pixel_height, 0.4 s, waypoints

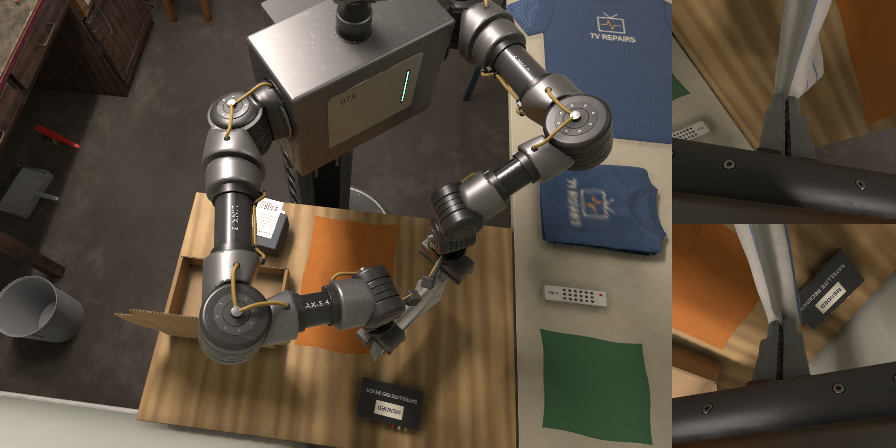R 101 1047 167, 12 99 -11, 68 -16 -72, 2. L 251 1047 310, 11 99 -12, -67 17 72, 2. Base. Camera 1295, 1 92 39, 100 -1 0

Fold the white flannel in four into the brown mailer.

R374339247499505500498 L440278247499504499499 B500500500
